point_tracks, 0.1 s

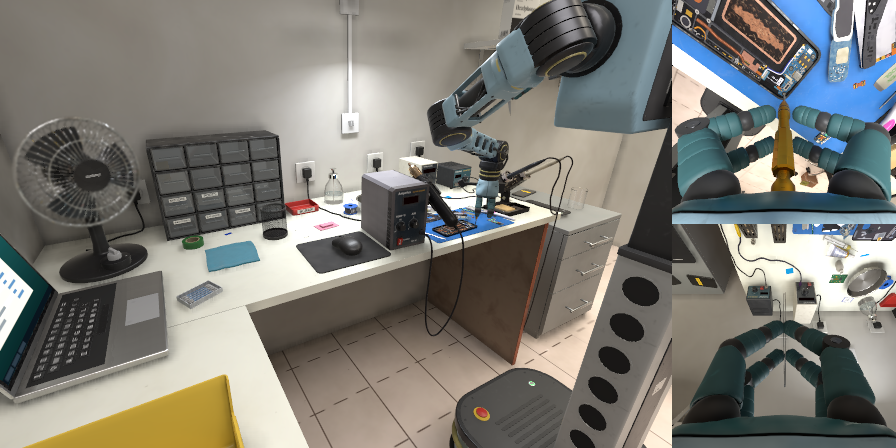R 584 -436 1130, -25 57 79, -89 19 -42, 0, tips 19 -7 130, 19 6 130, -19 9 130, -19 -7 131. L 484 -20 1127, 2 92 38, 39 -36 85, 14, tips 19 15 109, 19 -15 109, -19 -15 109, -19 14 109. Base. Camera 1214, -2 -92 -39
0: (537.8, 56.7, 1.035)
1: (513.8, 91.0, 1.134)
2: (509.7, 91.2, 1.125)
3: (0.019, -0.007, 0.130)
4: (0.019, 0.006, 0.130)
5: (-0.019, 0.009, 0.130)
6: (-0.019, -0.007, 0.131)
10: (487.2, 181.7, 1.081)
11: (481.9, 215.3, 1.141)
12: (481.6, 218.8, 1.113)
13: (0.019, 0.015, 0.109)
14: (0.019, -0.015, 0.109)
15: (-0.019, -0.015, 0.109)
16: (-0.019, 0.014, 0.109)
base: (0.000, 0.000, 0.000)

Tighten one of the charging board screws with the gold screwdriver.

0: (537.7, 56.7, 1.036)
1: (513.7, 91.0, 1.134)
2: (509.7, 91.2, 1.126)
3: (0.019, -0.005, 0.129)
4: (0.019, 0.003, 0.129)
5: (-0.019, 0.004, 0.129)
6: (-0.019, -0.003, 0.129)
10: (485.9, 181.5, 1.093)
11: (477.4, 214.6, 1.154)
12: (483.8, 218.1, 1.124)
